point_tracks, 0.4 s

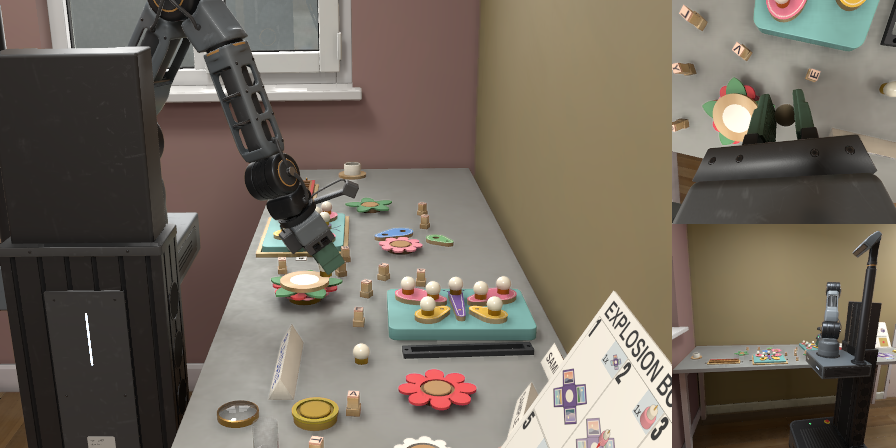R -11 64 1450, 51 76 41, 33 27 -91, 24. Base. Camera 612, -2 -95 -30
0: (292.9, 207.3, 1.401)
1: (324.8, 255.5, 1.470)
2: (332.6, 263.1, 1.430)
base: (0.000, 0.000, 0.000)

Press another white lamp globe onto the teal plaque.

0: (289.2, 188.8, 1.491)
1: (312.2, 239.7, 1.556)
2: (316.9, 246.1, 1.524)
